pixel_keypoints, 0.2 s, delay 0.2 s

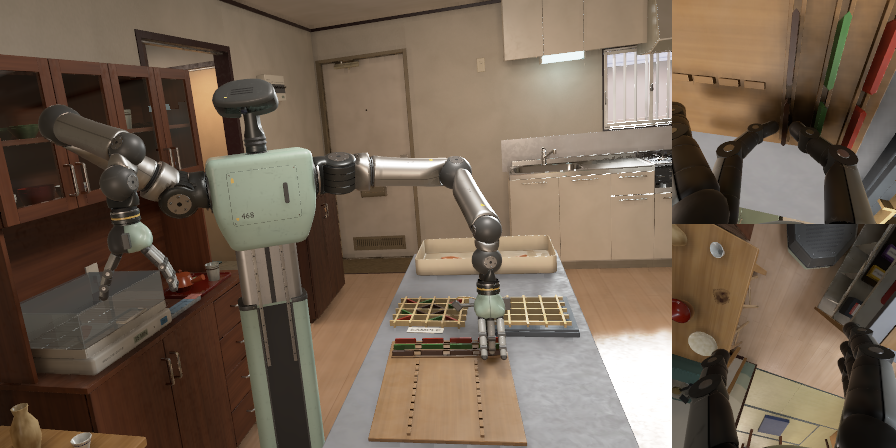R -434 140 1189, 11 97 20, 97 -15 20, 126, tips 0 -75 145, 23 74 147, 0 74 147, -23 74 147. L 412 326 1427, 8 99 9, 21 -11 97, 11, tips 0 15 145, 23 -103 129, 0 -13 147, -23 -102 129. Base. Camera 687, -11 -97 -20

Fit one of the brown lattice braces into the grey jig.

R294515501269602500338584500 L651617501653681498654685505t500493500i500500500m500507500r500500500 B500500500
